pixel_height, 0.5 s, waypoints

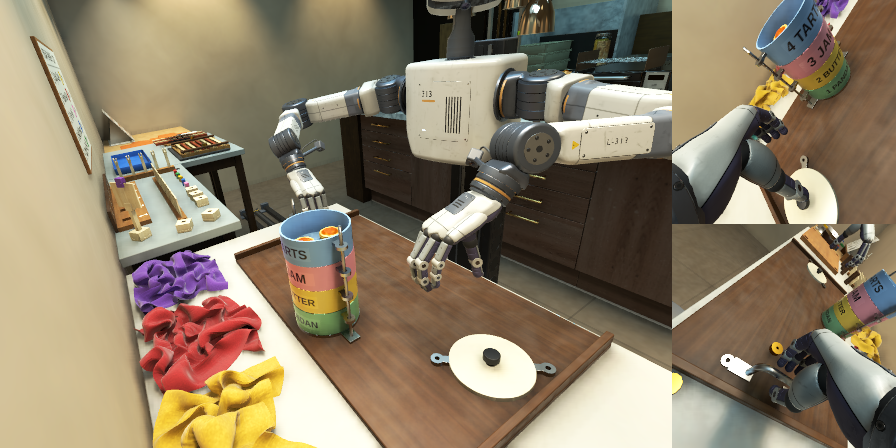R -97 413 921, 0 100 0, 55 0 -84, 28, tips 15 25 124, 21 68 125, 4 68 125, -13 69 122, -28 71 109. L 142 340 481, -3 99 -13, 99 5 15, 79, tips 15 8 124, 21 -84 125, 4 -86 125, -12 -87 122, -28 -82 110. Base. Camera 488, -4 43 90, 99 10 0

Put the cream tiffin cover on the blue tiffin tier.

R316215076500500500501t500500500i500501500m500500500r500500500l500500500 L472307109509441502471t500481501i500510500m500513500r500512500l500506500 B500500500
